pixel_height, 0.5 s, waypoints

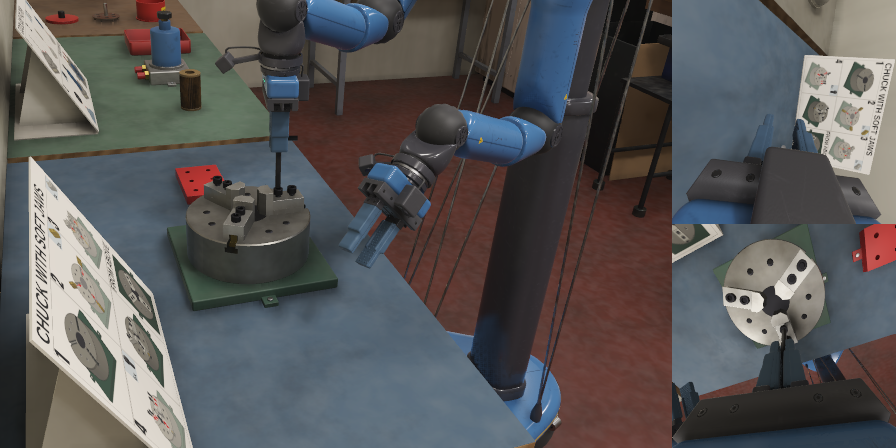R -68 460 1095, 0 100 0, -17 0 98, 7. L 64 519 858, -52 64 -56, -67 -72 -19, 30. Base. Camera 685, 3 49 87, 100 -6 0

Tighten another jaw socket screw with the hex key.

R278146218500500500493 L358250166 B500500500
